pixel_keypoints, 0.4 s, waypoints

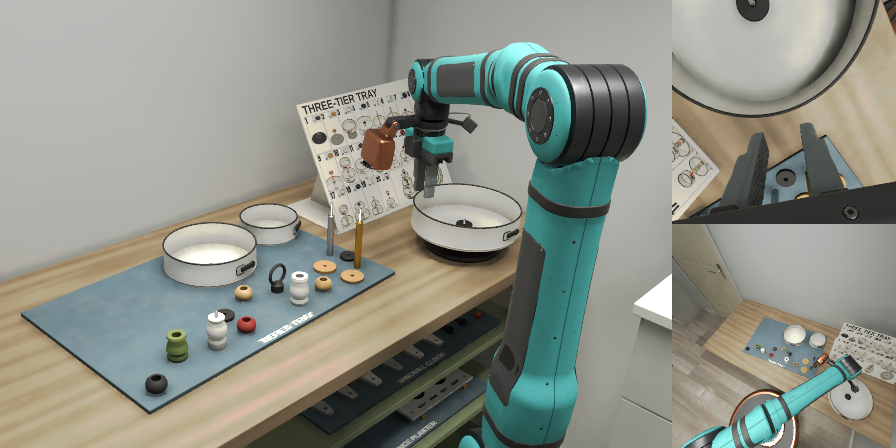R 180 -73 1526, -3 90 44, 44 41 -80, 29. Camera 1497, 4 -90 -43

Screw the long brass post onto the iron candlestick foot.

R537358451525440451542452453
